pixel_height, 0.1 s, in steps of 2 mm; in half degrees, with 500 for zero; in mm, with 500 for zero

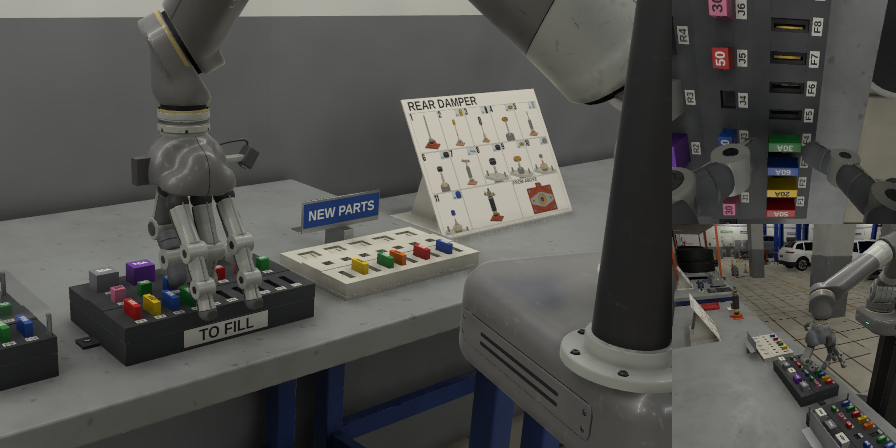R -164 375 992, 2 100 -3, 62 -4 -78, 27, tips 0 -25 175, 30 99 175, 0 25 178, -30 99 175. Camera 1317, 1 29 96, 100 -4 0

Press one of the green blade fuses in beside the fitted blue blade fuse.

R191263479500500500505t500498500i500508495m500503499r500508495
